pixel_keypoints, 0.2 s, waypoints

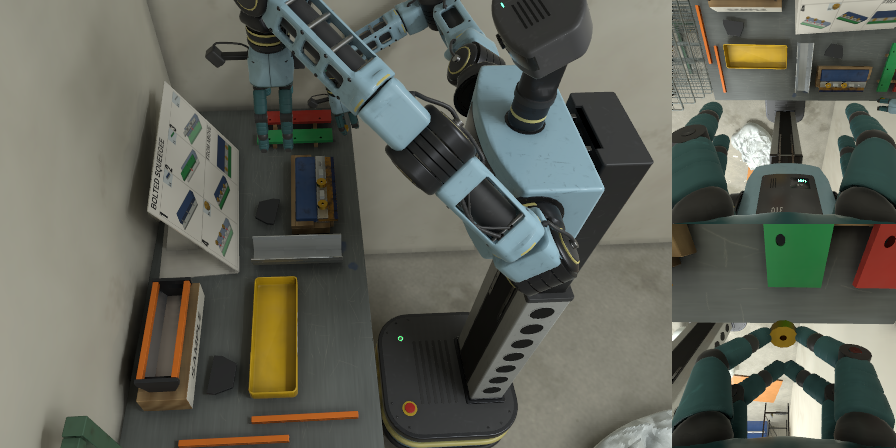R 40 -284 1549, 25 57 78, -8 -79 61, 18, tips 18 -18 130, 19 17 131, -19 6 127, -19 -6 127. L -95 -175 863, -1 61 79, -5 -79 61, 112, tips 19 66 131, 19 -66 131, -19 -66 131, -19 66 131. Base. Camera 1125, 1 -61 -80

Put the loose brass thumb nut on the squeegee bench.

R502319520513369522512360516t500512496i500479491m500493497r500508496 L433240500441297500439379500 B500500500
